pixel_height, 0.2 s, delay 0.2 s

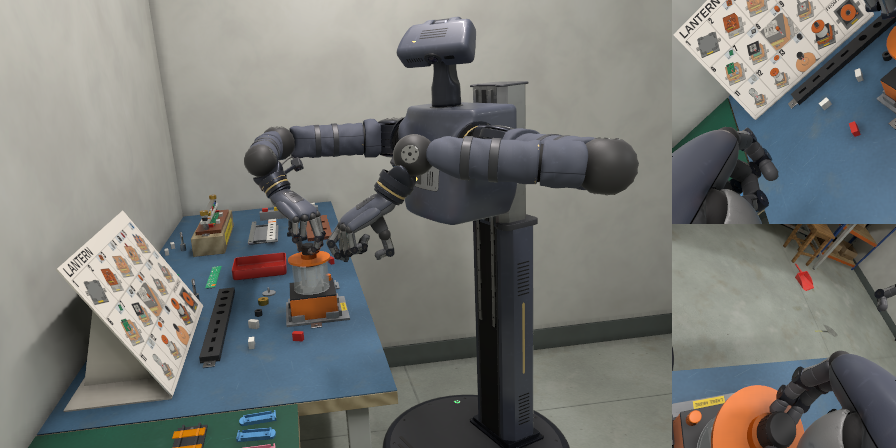R -100 395 1284, -1 100 1, 78 2 -62, 23, tips 15 29 124, 23 67 125, 6 66 124, -9 41 57, -21 41 52. L 18 363 1054, 0 100 0, 100 0 0, 30, tips 16 -16 107, 16 -78 107, 6 -44 74, -10 -41 66, -21 -39 60. Base. Camera 555, -2 26 97, 100 9 0

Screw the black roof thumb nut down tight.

R306246160499580500484t502516495i499492498m500494498r499501499l500501499 L362262191500500500499t500501500i500500500m500500499r500500499l500500500 B500500500
